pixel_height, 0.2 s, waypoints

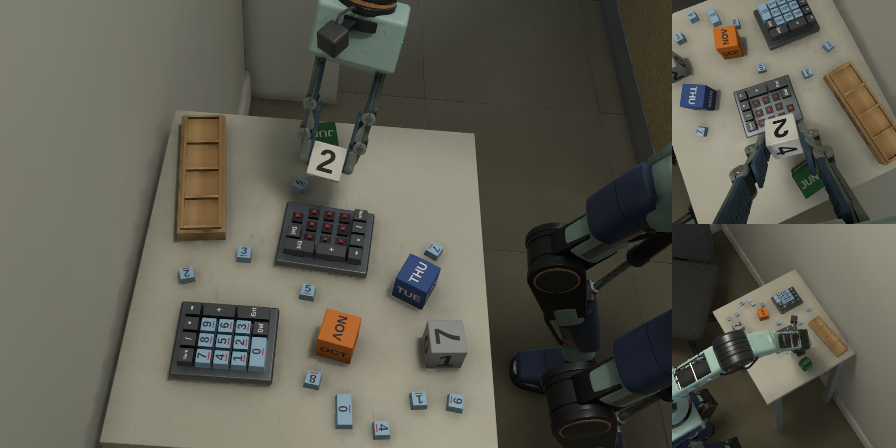R 39 704 614, -15 94 -30, -97 -9 21, 39. Camera 800, 5 81 58, 100 -6 0

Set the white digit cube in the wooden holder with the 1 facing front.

R304148096519495497491
